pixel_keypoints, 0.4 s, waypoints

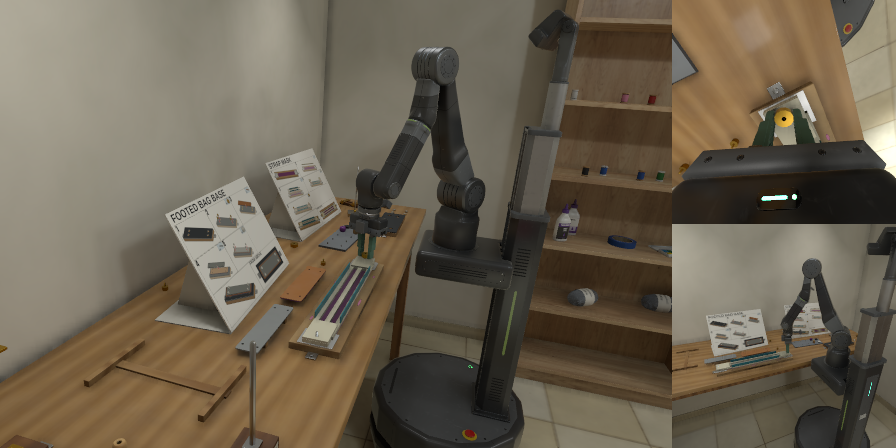R 92 91 1414, -6 95 31, 78 24 -57, 25. Base. Camera 571, 6 -95 -31

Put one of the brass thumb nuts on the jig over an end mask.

R532488500521539504536547497 B500500500
